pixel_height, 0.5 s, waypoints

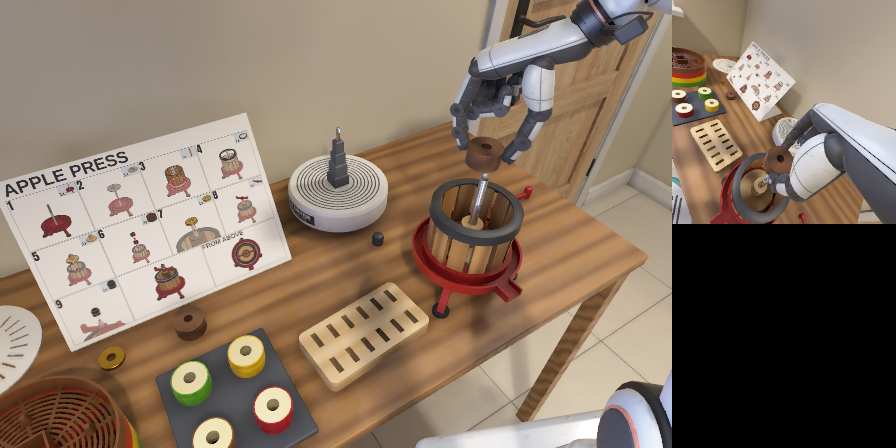R 230 405 601, -10 98 -15, -87 -1 49, 29, tips 21 32 176, 21 100 178, 9 64 89, -15 61 80, -32 60 72. Base. Camera 711, 0 69 72, 100 0 0

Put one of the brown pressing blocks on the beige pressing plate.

R493147300498499499484t501518496i502482496m500499501r500500500l501499500 B500500500
